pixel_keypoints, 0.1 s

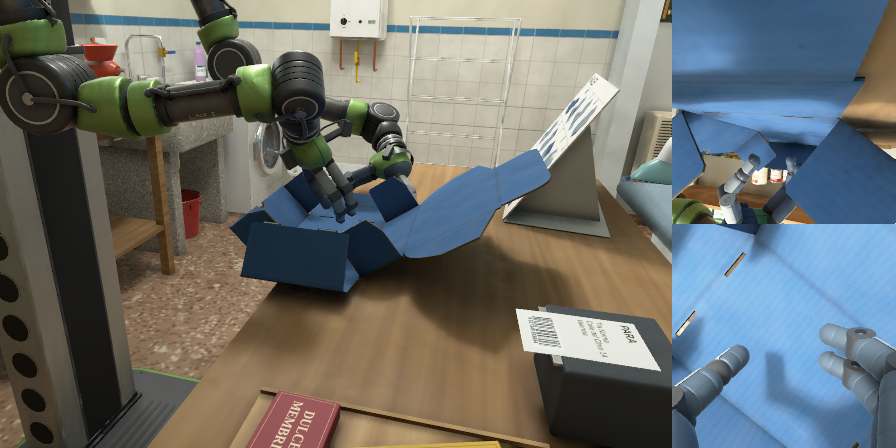R -3 -31 843, 37 80 48, 48 27 -83, 52, tips 0 -35 145, 12 34 147, -12 33 147. L 65 -32 966, -43 79 -44, 87 22 -45, 126, tips 0 94 133, 12 -93 134, -12 -93 134. Base. Camera 1206, 3 -93 -37

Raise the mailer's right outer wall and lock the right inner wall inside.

R469418520486495521507514517t500499500i500500499m500499500 L553411481564491479498466483t500500500i500500500m500500500 B500500500
